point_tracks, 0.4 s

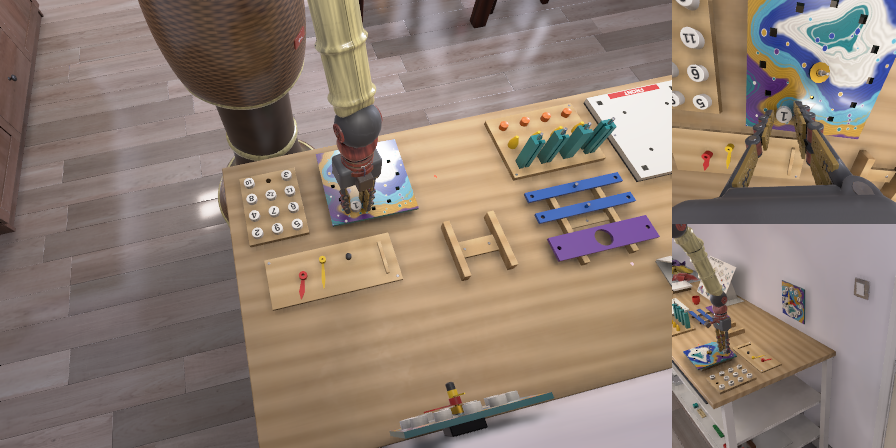R 47 -49 956, 3 45 89, 92 -36 15, 32. Base. Camera 884, -3 -45 -89
0: (355.7, 173.4, 0.849)
1: (344.9, 206.0, 0.952)
2: (365.2, 198.2, 0.960)
base: (0.000, 0.000, 0.000)

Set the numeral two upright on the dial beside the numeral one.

0: (355.5, 171.0, 0.840)
1: (344.0, 204.4, 0.943)
2: (365.7, 196.1, 0.951)
